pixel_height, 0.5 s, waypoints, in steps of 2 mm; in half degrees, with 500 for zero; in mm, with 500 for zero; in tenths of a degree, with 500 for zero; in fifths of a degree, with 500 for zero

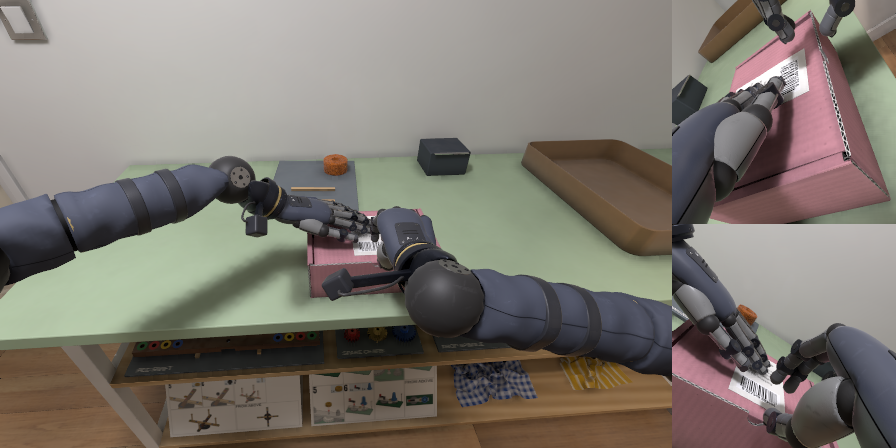R 74 350 410, -6 83 56, -3 -56 83, 22, tips 15 29 124, 23 65 125, 6 65 125, -10 40 66, -21 40 59. L -25 418 479, 17 98 7, -94 19 -30, 30, tips 56 -104 74, 26 -143 97, 4 -154 101, -18 -145 98, -40 -123 85. Base. Head -3 36. Camera 1268, 0 59 81, 100 0 0

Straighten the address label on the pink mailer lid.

R399238470501500500499t500500500r500500500l500500500 L321250428497500505482t501500500i501500499m499514514r500500500l500500500 B500500500 E498500
